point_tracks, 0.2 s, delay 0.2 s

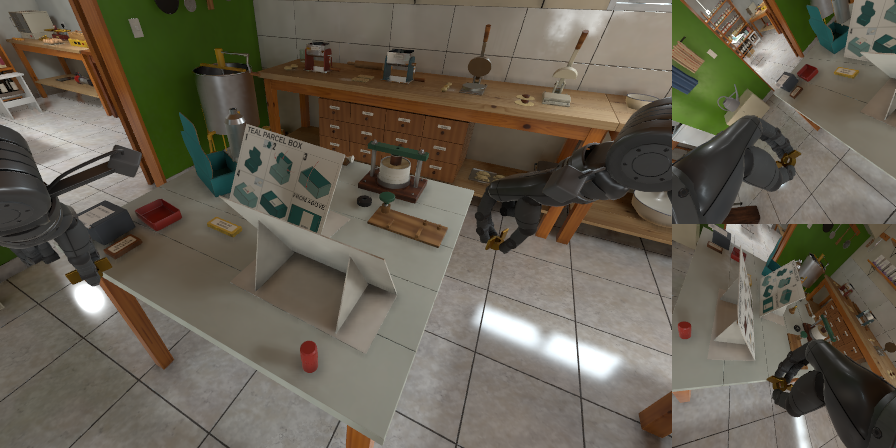R 251 23 486, 0 78 62, -46 -55 70, 14, tips 14 30 124, 24 59 125, 5 60 124, -10 43 56, -22 42 51. L -346 64 436, 0 79 61, 70 44 -57, 14, tips 14 -30 125, 24 -59 125, 7 -60 125, -10 -43 56, -22 -41 51. Base. Camera 665, 0 -79 -62
0: (524.1, 169.7, 0.412)
1: (504.3, 244.3, 0.475)
2: (486.6, 231.6, 0.498)
3: (0.014, 0.030, 0.124)
4: (0.024, 0.059, 0.125)
5: (0.005, 0.060, 0.124)
6: (-0.010, 0.043, 0.056)
7: (-0.022, 0.042, 0.051)
10: (39.0, 196.8, 0.362)
11: (91.8, 275.0, 0.427)
12: (85.9, 262.3, 0.446)
13: (0.014, -0.030, 0.125)
14: (0.024, -0.059, 0.125)
15: (0.007, -0.060, 0.125)
16: (-0.010, -0.043, 0.056)
17: (-0.022, -0.041, 0.051)
base: (0.000, 0.000, 0.000)

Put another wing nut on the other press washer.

0: (525.1, 169.8, 0.411)
1: (501.3, 241.8, 0.479)
2: (490.9, 234.3, 0.493)
3: (0.015, 0.041, 0.121)
4: (0.023, 0.053, 0.123)
5: (0.006, 0.054, 0.122)
7: (-0.021, 0.041, 0.051)
10: (39.1, 196.6, 0.362)
11: (90.9, 272.2, 0.430)
12: (87.4, 264.7, 0.441)
13: (0.017, -0.048, 0.120)
14: (0.022, -0.049, 0.122)
15: (0.006, -0.052, 0.122)
16: (-0.010, -0.043, 0.055)
17: (-0.021, -0.041, 0.051)
base: (-0.033, -0.108, 0.061)
